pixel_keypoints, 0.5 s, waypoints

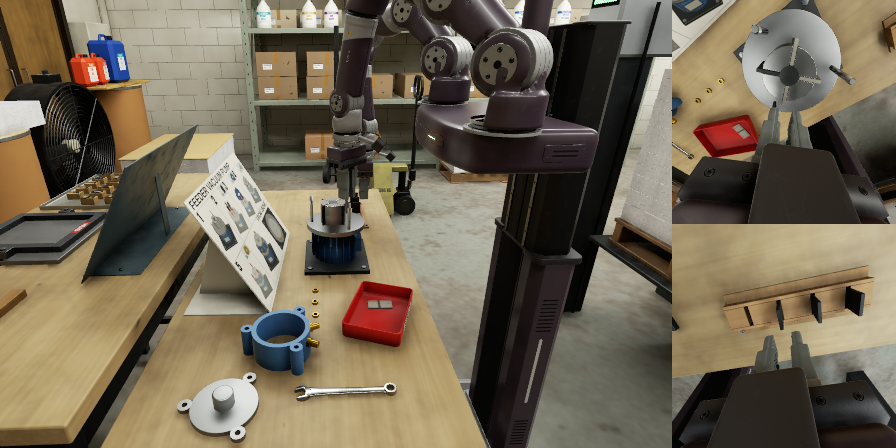R 92 -101 1347, 1 92 40, -3 -40 92, 20. L 27 -78 1013, 1 92 39, 68 -29 67, 14. Base. Camera 534, -1 -92 -40

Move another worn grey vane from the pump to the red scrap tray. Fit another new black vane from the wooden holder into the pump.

R526415509 L509398509 B500500500
